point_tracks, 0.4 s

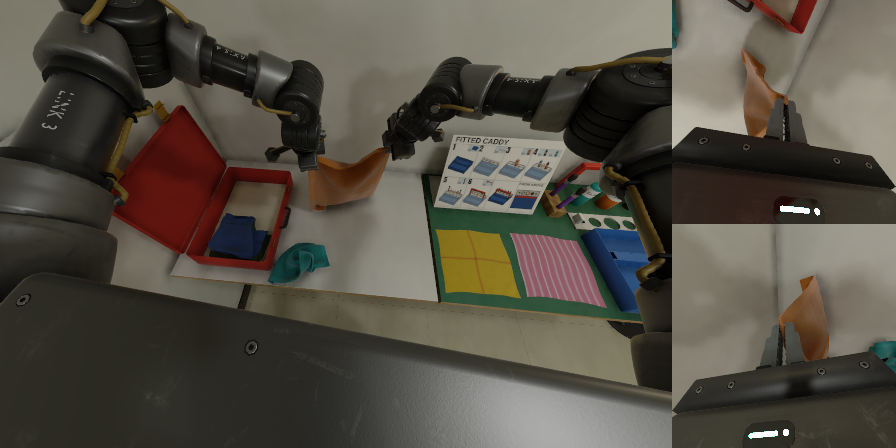R 162 -232 692, -9 -3 100, 14 99 4, 6. L -78 -196 668, -4 -3 100, -11 -99 -4, 4. Base. Head 10 58. Camera 1618, 0 -53 -85
0: (403.4, 132.4, 0.572)
1: (387.4, 142.6, 0.691)
2: (388.6, 151.2, 0.692)
10: (305.0, 143.7, 0.548)
11: (308.1, 152.6, 0.668)
12: (309.0, 160.8, 0.668)
base: (0.000, 0.000, 0.000)
head: (0.175, 1.013)

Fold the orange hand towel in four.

0: (406.6, 130.6, 0.562)
1: (390.2, 140.5, 0.681)
2: (391.3, 149.8, 0.682)
10: (306.4, 141.5, 0.541)
11: (309.5, 150.5, 0.660)
12: (310.4, 158.2, 0.661)
